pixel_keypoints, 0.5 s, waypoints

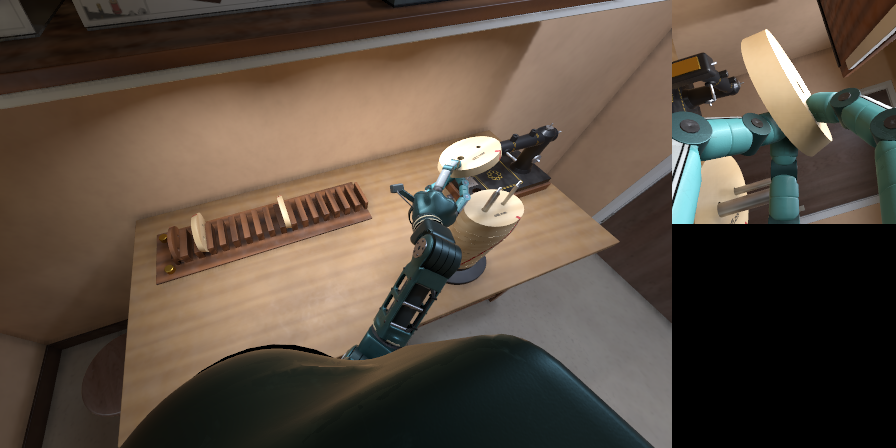R 273 -112 616, 58 -73 36, 52 -1 -86, 9, tips 0 -6 145, 22 13 152, -6 4 149. Base. Head -36 54. Camera 801, 0 -59 -81

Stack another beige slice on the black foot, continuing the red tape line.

R617468408642417414660421400t500513491i461477471m528483473 B500500500
